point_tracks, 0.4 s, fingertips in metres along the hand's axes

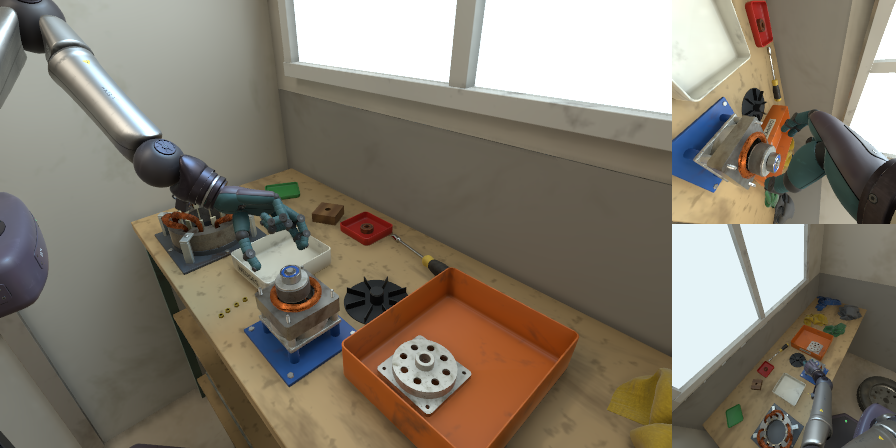R -98 48 647, 48 87 -12, 78 -36 52, 76, tips 15 1 125, 23 92 125, 6 93 125, -10 40 66, -22 39 60. Base. Camera 1360, -5 -86 -51
0: (246.3, 190.9, 0.662)
1: (252.8, 262.6, 0.622)
2: (301.1, 240.4, 0.672)
3 thumb: (0.015, 0.001, 0.125)
4 index: (0.023, 0.092, 0.125)
5 middle: (0.006, 0.093, 0.125)
6 ring: (-0.010, 0.040, 0.066)
7 little: (-0.022, 0.039, 0.060)
base: (0.000, 0.000, 0.000)

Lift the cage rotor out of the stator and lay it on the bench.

0: (253.2, 211.5, 0.651)
1: (261.7, 286.2, 0.617)
2: (309.5, 260.3, 0.665)
4 index: (0.023, 0.093, 0.125)
6 ring: (-0.010, 0.041, 0.066)
7 little: (-0.021, 0.039, 0.060)
